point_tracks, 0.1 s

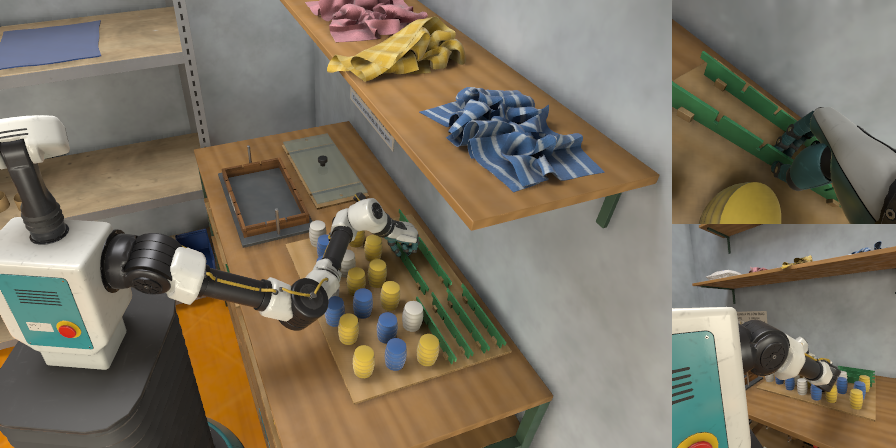R 189 78 1566, 9 73 67, 94 -30 19, 6, tips 15 36 124, 24 55 126, 6 58 125, -10 40 66, -21 39 60. Base. Camera 1116, 0 -76 -65
0: (400.5, 219.4, 1.485)
1: (396.9, 251.7, 1.563)
2: (405.1, 249.0, 1.568)
3: (0.015, 0.036, 0.124)
4: (0.024, 0.055, 0.126)
5: (0.006, 0.058, 0.125)
6: (-0.010, 0.040, 0.066)
7: (-0.021, 0.039, 0.060)
base: (0.000, 0.000, 0.000)

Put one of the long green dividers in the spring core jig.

0: (400.5, 219.5, 1.485)
1: (397.8, 251.4, 1.564)
2: (404.2, 249.3, 1.568)
3: (0.015, 0.041, 0.124)
4: (0.024, 0.050, 0.126)
5: (0.006, 0.053, 0.125)
